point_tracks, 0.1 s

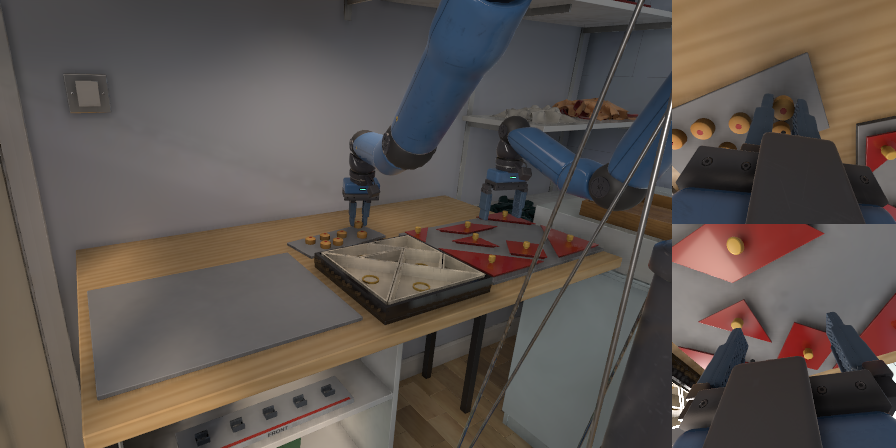R 449 -28 1175, -3 94 33, 96 -7 27, 94. L 63 -11 1222, -5 87 49, 99 -1 13, 25. Base. Camera 438, 3 -94 -33
0: (506.7, 169.5, 1.135)
1: (481.4, 214.0, 1.159)
2: (517.2, 211.6, 1.190)
10: (360.6, 180.3, 1.163)
11: (365.1, 219.0, 1.225)
12: (349.4, 219.3, 1.219)
base: (0.000, 0.000, 0.000)

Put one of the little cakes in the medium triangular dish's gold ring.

0: (506.9, 169.5, 1.135)
1: (481.6, 214.0, 1.159)
2: (517.3, 211.5, 1.190)
10: (362.9, 173.0, 1.149)
11: (367.5, 212.6, 1.210)
12: (351.6, 212.7, 1.205)
